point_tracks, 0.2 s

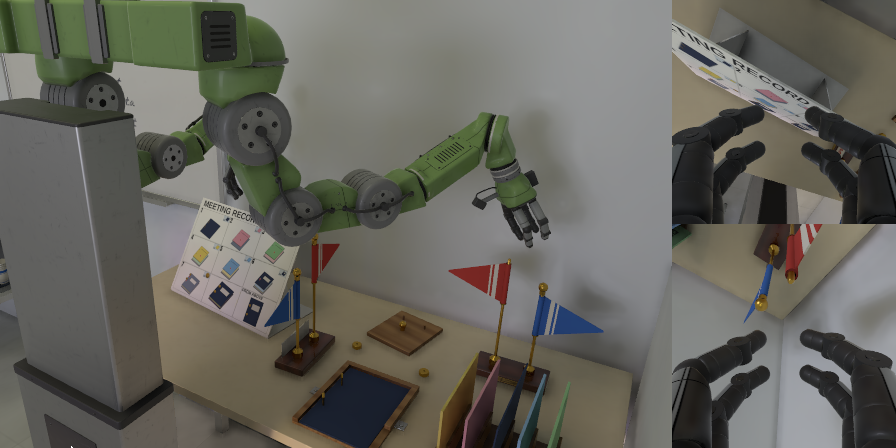R 431 23 1205, 45 83 32, -10 -31 94, 28, tips 19 -22 146, 18 22 146, -18 22 147, -18 -22 147. L -249 -85 1527, -2 93 36, 99 8 -15, 34, tips 18 25 147, 18 -25 146, -18 -25 146, -18 25 146. Base. Camera 815, 2 -93 -36
0: (511.6, 186.8, 1.167)
1: (535.5, 236.9, 1.182)
2: (526.0, 229.7, 1.228)
3: (0.019, -0.022, 0.146)
4: (0.018, 0.022, 0.146)
5: (-0.018, 0.022, 0.147)
6: (-0.018, -0.022, 0.147)
10: (244.1, 150.4, 1.484)
11: (255.3, 193.2, 1.523)
12: (236.6, 191.8, 1.532)
13: (0.018, 0.025, 0.147)
14: (0.018, -0.025, 0.146)
15: (-0.018, -0.025, 0.146)
16: (-0.018, 0.025, 0.146)
base: (0.000, 0.000, 0.000)

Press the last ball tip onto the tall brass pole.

0: (487.8, 182.5, 1.178)
1: (510.2, 230.9, 1.206)
2: (496.8, 224.8, 1.249)
5: (-0.018, 0.022, 0.146)
10: (244.2, 150.4, 1.484)
11: (255.4, 193.2, 1.523)
12: (236.6, 191.9, 1.532)
14: (0.018, -0.025, 0.147)
15: (-0.018, -0.025, 0.147)
16: (-0.018, 0.025, 0.147)
